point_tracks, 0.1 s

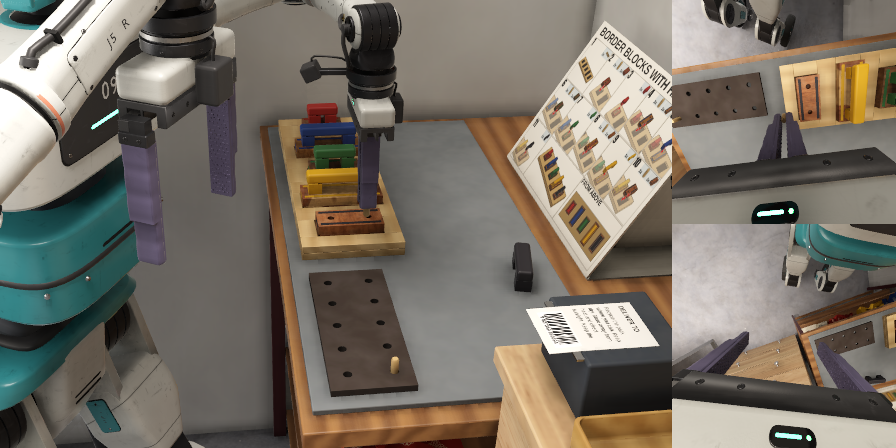R -139 -10 883, -2 86 50, 36 -46 81, 128. L 46 -40 1378, -1 87 49, -13 -49 86, 9. Base. Camera 1591, 2 -87 -50
0: (180.2, 95.0, 0.823)
1: (147.7, 250.9, 0.823)
2: (224.2, 179.7, 0.943)
10: (368.7, 121.1, 1.319)
11: (364.5, 191.6, 1.390)
12: (367.6, 200.6, 1.365)
base: (0.000, 0.000, 0.000)

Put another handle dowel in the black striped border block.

0: (180.2, 95.0, 0.823)
1: (147.7, 250.9, 0.823)
2: (224.2, 179.9, 0.943)
10: (370.8, 112.3, 1.360)
11: (367.0, 182.0, 1.429)
12: (369.2, 188.1, 1.411)
